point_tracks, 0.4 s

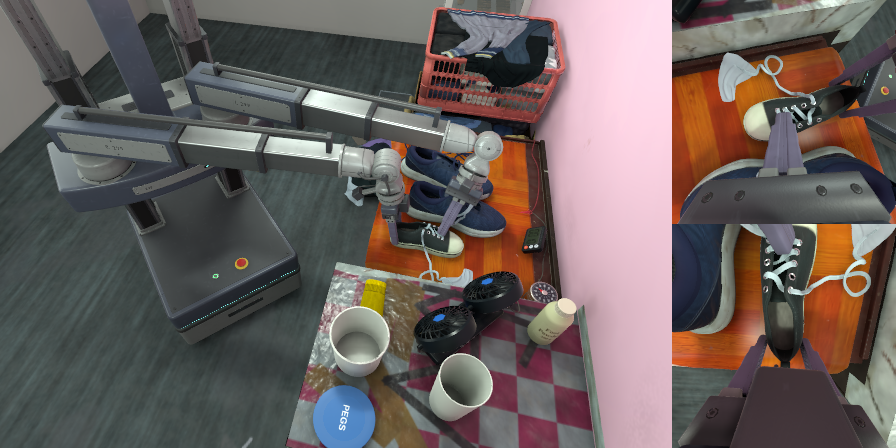R 163 21 1088, 21 63 74, -25 77 -59, 49. L 279 16 1055, -33 83 45, -89 -43 14, 0. Camera 912, -1 -61 -80
0: (391.0, 200.5, 0.999)
1: (397.8, 220.9, 1.108)
2: (393.6, 240.9, 1.068)
10: (463.5, 188.8, 1.002)
11: (438.4, 227.3, 1.057)
12: (445.6, 230.6, 1.054)

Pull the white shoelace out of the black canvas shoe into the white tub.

0: (391.2, 200.8, 0.999)
1: (397.6, 222.4, 1.106)
2: (393.9, 239.6, 1.071)
10: (463.8, 182.9, 1.009)
11: (440.1, 223.4, 1.054)
12: (447.4, 226.5, 1.051)
